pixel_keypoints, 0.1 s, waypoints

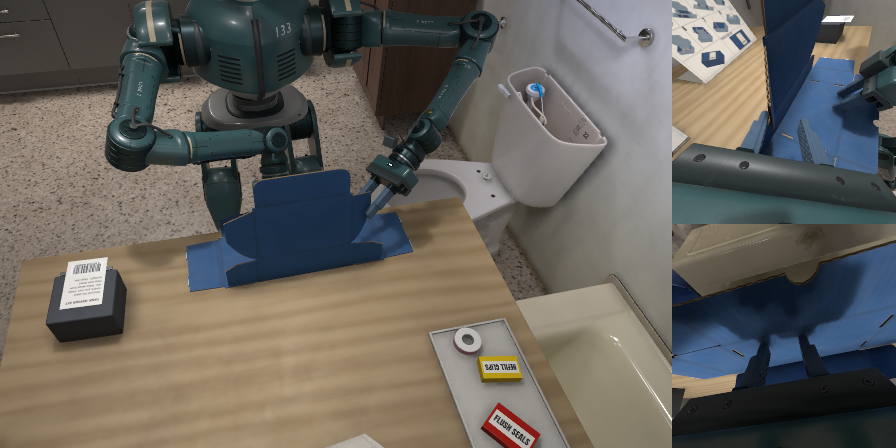R -125 13 1181, 10 97 23, 97 -14 17, 41. L 61 -35 1098, -65 76 -8, -54 -38 75, 41. Base. Camera 924, 4 -65 -75

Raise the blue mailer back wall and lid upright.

R440439506435516509458511507 L576431446528478458543503471 B500500500
